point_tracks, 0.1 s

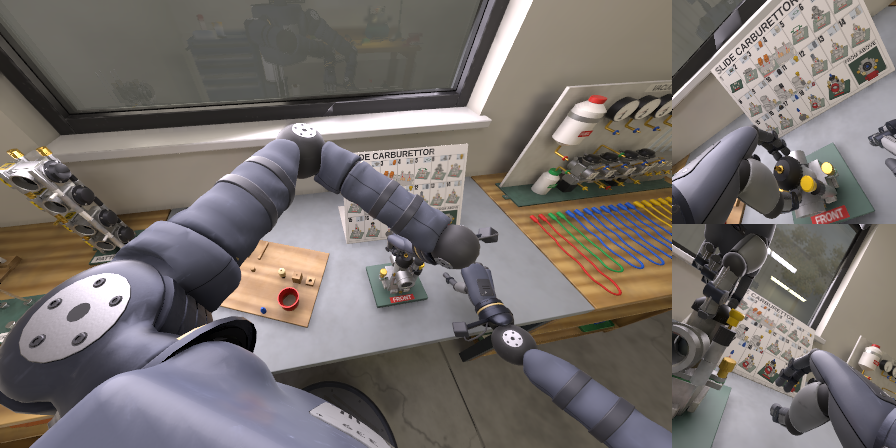R 317 128 637, -16 -5 99, 5 -100 -4, 23, tips 15 28 124, 24 66 125, 6 66 126, -10 40 66, -21 39 60. L 180 90 584, 0 67 74, 28 71 -64, 49, tips 15 -15 124, 24 -78 125, 6 -79 126, -10 -40 66, -22 -39 59. Base. Head 32 48. Camera 632, 0 -67 -74
0: (480.3, 280.7, 0.519)
1: (446.0, 275.4, 0.638)
2: (447.1, 260.4, 0.636)
3: (0.015, 0.028, 0.124)
4: (0.024, 0.066, 0.125)
5: (0.006, 0.066, 0.126)
6: (-0.010, 0.040, 0.066)
7: (-0.021, 0.039, 0.060)
10: (416.4, 227.4, 0.494)
11: (410.5, 268.7, 0.562)
12: (398.0, 247.2, 0.606)
13: (0.015, -0.015, 0.124)
14: (0.024, -0.078, 0.125)
15: (0.006, -0.079, 0.126)
16: (-0.010, -0.040, 0.066)
17: (-0.022, -0.039, 0.059)
base: (0.000, 0.000, 0.000)
head: (0.566, 0.838)

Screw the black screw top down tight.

0: (480.5, 280.8, 0.519)
1: (446.1, 275.5, 0.638)
2: (447.2, 260.5, 0.636)
3: (0.014, 0.028, 0.124)
4: (0.023, 0.066, 0.125)
5: (0.005, 0.066, 0.126)
7: (-0.022, 0.039, 0.060)
10: (416.7, 227.4, 0.494)
11: (411.1, 268.3, 0.562)
12: (397.8, 247.6, 0.605)
13: (0.015, -0.017, 0.124)
14: (0.024, -0.076, 0.125)
15: (0.006, -0.076, 0.126)
17: (-0.021, -0.039, 0.059)
